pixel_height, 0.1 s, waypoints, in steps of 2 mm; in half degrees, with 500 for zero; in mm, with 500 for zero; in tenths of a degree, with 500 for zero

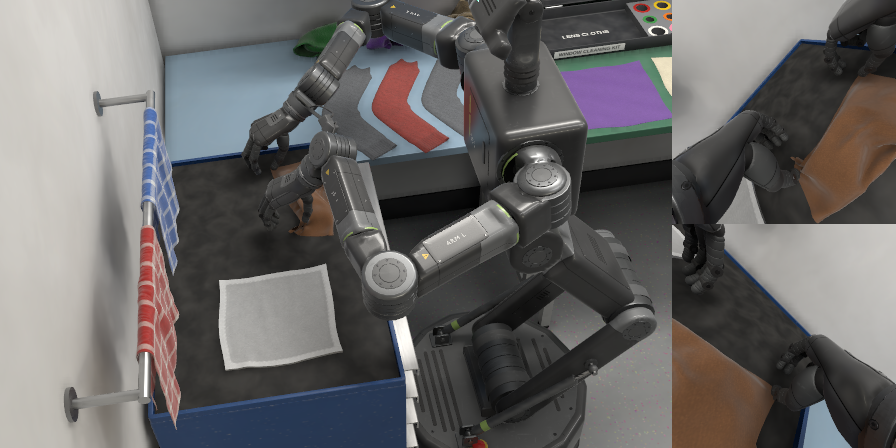R -239 1306 1458, -22 97 -9, -89 -24 -38, 25, tips 15 27 124, 23 67 125, 7 67 125, -10 40 66, -22 39 59. L -175 1282 1272, 0 100 0, 99 0 -12, 46, tips 15 -16 125, 21 -77 125, 4 -77 125, -12 -78 122, -28 -80 109. Base. Camera 2286, -4 72 70, 100 6 0

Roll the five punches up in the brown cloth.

R265166489500500500502t500498501i501501500m500500500r500500500l500500499 L291218497500497500499t500499500i500500500m500499500r500500500l500500500 B500500500
